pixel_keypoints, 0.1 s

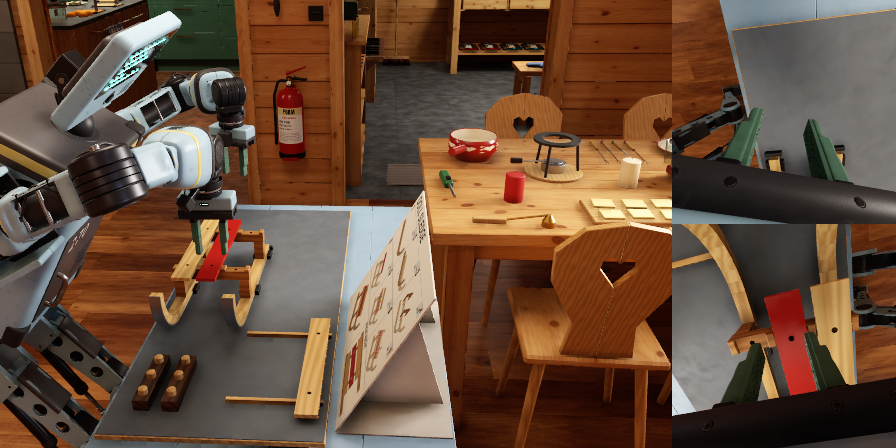R -259 50 1386, 2 92 39, -100 -1 6, 42. L -268 -143 1761, 1 91 41, 92 16 -36, 44. Base. Camera 777, -1 -91 -42

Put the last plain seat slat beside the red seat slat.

R385467470405549470375549470 L395352500 B500500500
